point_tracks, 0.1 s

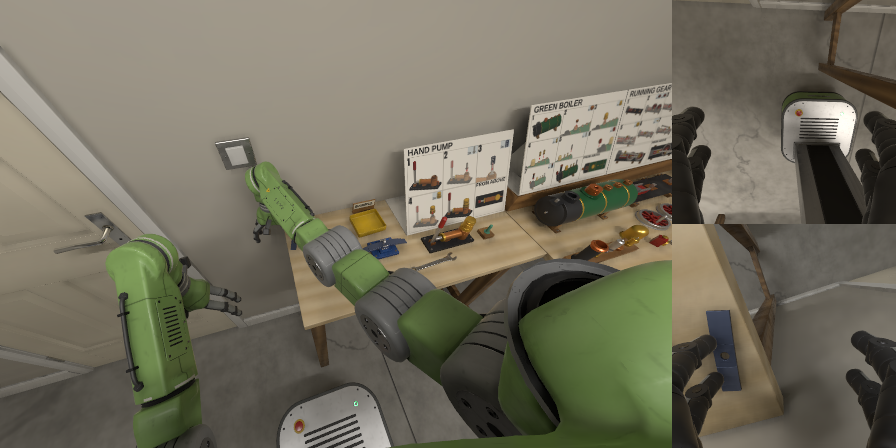R -203 41 838, -4 64 77, -100 -1 -3, 112, tips 18 -64 147, 18 64 147, -18 64 147, -18 -64 147. L -321 224 598, 0 64 77, 95 -23 19, 126, tips 18 74 147, 18 -74 147, -18 -74 147, -18 74 147. Base. Camera 697, 0 -64 -77
0: (270.9, 211.5, 0.746)
1: (295.8, 235.1, 0.840)
2: (257.6, 234.6, 0.836)
3: (0.018, -0.064, 0.147)
4: (0.018, 0.064, 0.147)
5: (-0.018, 0.064, 0.147)
6: (-0.018, -0.064, 0.147)
10: (181.9, 293.0, 0.506)
11: (236.0, 304.5, 0.612)
12: (173.7, 322.1, 0.584)
13: (0.018, 0.074, 0.147)
14: (0.018, -0.074, 0.147)
15: (-0.018, -0.074, 0.147)
16: (-0.018, 0.074, 0.147)
base: (0.000, 0.000, 0.000)

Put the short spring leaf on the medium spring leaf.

0: (274.2, 209.8, 0.739)
1: (297.1, 233.6, 0.833)
2: (262.9, 233.5, 0.830)
3: (0.018, -0.057, 0.146)
4: (0.018, 0.054, 0.147)
5: (-0.018, 0.054, 0.147)
6: (-0.018, -0.053, 0.146)
10: (182.0, 293.1, 0.506)
11: (236.0, 304.5, 0.612)
12: (173.7, 322.1, 0.584)
